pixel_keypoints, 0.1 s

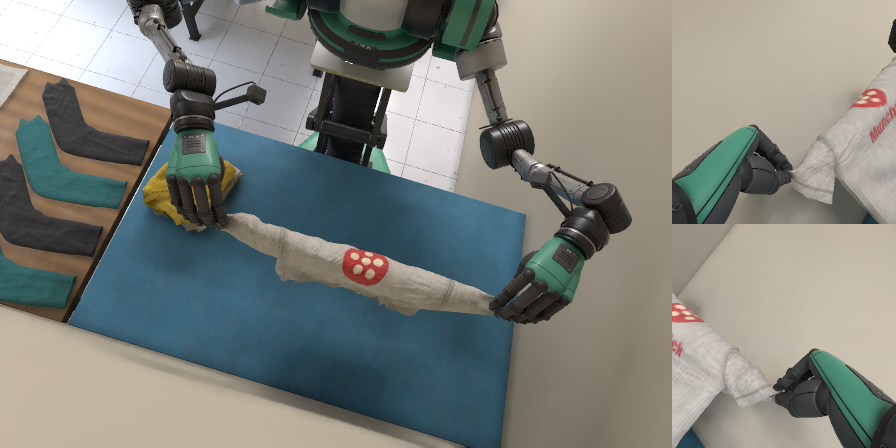R -190 -10 632, 4 87 49, 17 47 -86, 0, tips 14 43 124, 24 52 126, 5 48 124, -13 47 122, -28 49 109. L 256 125 627, -53 68 50, 47 -25 84, 0, tips 10 -41 125, 17 -51 125, 4 -53 127, -12 -47 122, -28 -48 109. Base. Camera 1031, 9 -35 -93

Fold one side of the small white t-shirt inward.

R365391504380494504379505497t505529486i495481491m500496498r500500500l500501500 L718554503658622501657630500t509468485i502516493m501512494r500499500l500499500 B500500500
